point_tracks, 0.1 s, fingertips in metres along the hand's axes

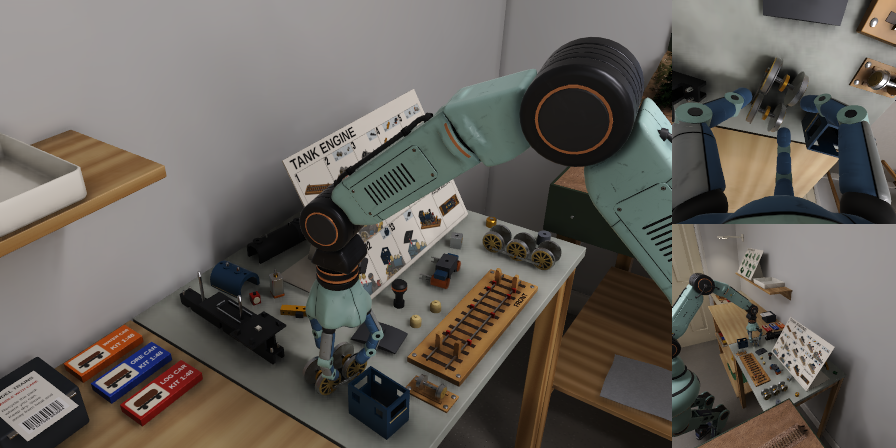R 7 204 986, 3 85 52, 62 39 -68, 56, tips 0 -49 147, 26 15 147, -26 15 147. Base. Camera 744, -3 -85 -52
0: (337.4, 294.1, 0.924)
1: (324.5, 343.7, 1.012)
2: (355.7, 370.5, 0.960)
3 thumb: (0.000, -0.049, 0.147)
4 index: (0.026, 0.015, 0.147)
5 middle: (-0.026, 0.015, 0.147)
base: (0.000, 0.000, 0.000)

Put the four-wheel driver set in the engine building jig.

0: (337.4, 304.0, 0.933)
1: (324.6, 352.3, 1.021)
2: (355.3, 379.2, 0.969)
3 thumb: (0.000, -0.049, 0.146)
